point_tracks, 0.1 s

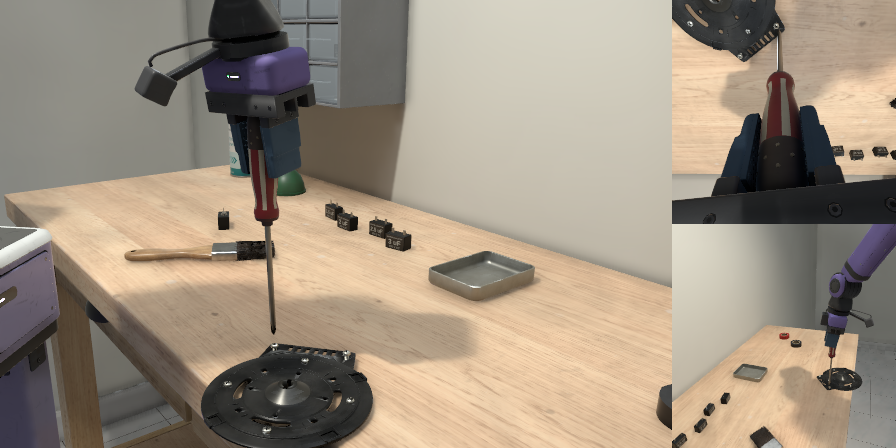R -65 -64 622, 12 91 40, -77 -17 62, 27. Camera 331, 1 -96 -29
0: (247.8, 32.0, 0.574)
1: (286.1, 160.4, 0.607)
2: (252.4, 155.2, 0.637)

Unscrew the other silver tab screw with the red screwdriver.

0: (248.4, 31.1, 0.574)
1: (282.7, 159.1, 0.610)
2: (255.8, 154.8, 0.633)
